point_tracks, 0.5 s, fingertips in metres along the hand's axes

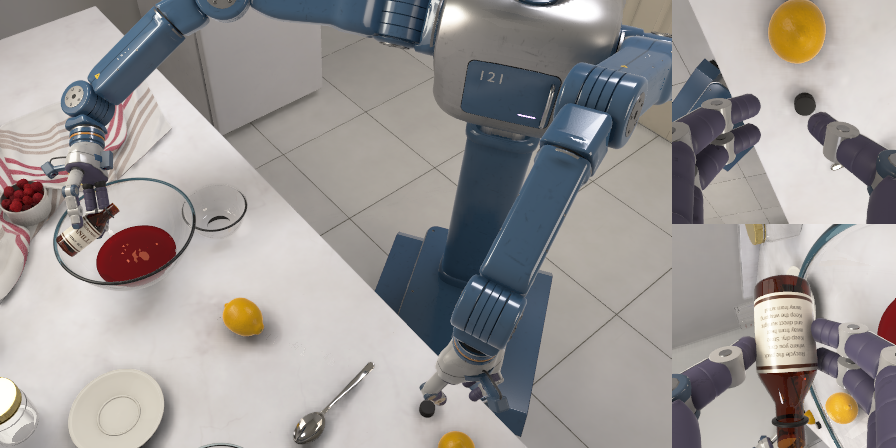R -428 2 1095, 10 94 -33, 11 32 94, 33, tips 0 -25 145, 12 25 146, -12 27 147. L 179 249 952, -1 62 79, -94 25 -21, 33, tips 0 25 145, 12 -24 147, -12 -24 147. Camera 1887, 0 -65 -76
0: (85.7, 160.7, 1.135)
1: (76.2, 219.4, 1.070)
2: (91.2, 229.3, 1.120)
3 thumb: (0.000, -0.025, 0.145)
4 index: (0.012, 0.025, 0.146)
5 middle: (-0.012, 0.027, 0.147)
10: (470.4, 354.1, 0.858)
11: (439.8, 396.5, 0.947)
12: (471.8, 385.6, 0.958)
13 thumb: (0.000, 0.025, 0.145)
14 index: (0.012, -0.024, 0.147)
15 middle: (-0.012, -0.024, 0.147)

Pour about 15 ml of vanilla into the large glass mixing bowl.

0: (85.8, 160.8, 1.136)
1: (78.2, 220.8, 1.078)
2: (89.2, 228.0, 1.114)
3 thumb: (0.000, 0.001, 0.135)
4 index: (0.012, 0.005, 0.139)
5 middle: (-0.012, 0.005, 0.140)
10: (471.3, 353.9, 0.859)
11: (441.0, 395.7, 0.948)
12: (472.8, 384.9, 0.959)
13 thumb: (0.000, 0.025, 0.146)
15 middle: (-0.012, -0.025, 0.146)
